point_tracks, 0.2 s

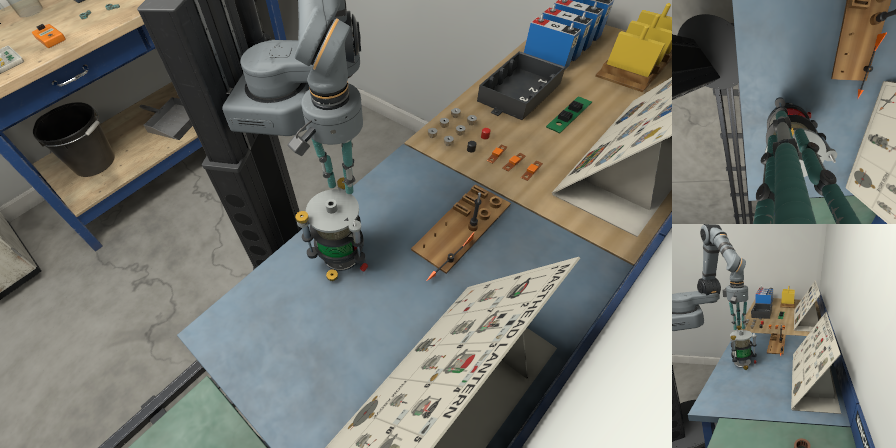R 14 -87 890, 12 62 78, 99 -8 -8, 30. Base. Camera 1667, -12 -61 -78
0: (335.2, 133.3, 0.797)
1: (329.7, 180.6, 0.892)
2: (354.6, 178.4, 0.888)
base: (0.000, 0.000, 0.000)

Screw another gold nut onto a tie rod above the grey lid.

0: (335.1, 133.4, 0.797)
1: (328.6, 180.8, 0.893)
2: (355.6, 178.3, 0.888)
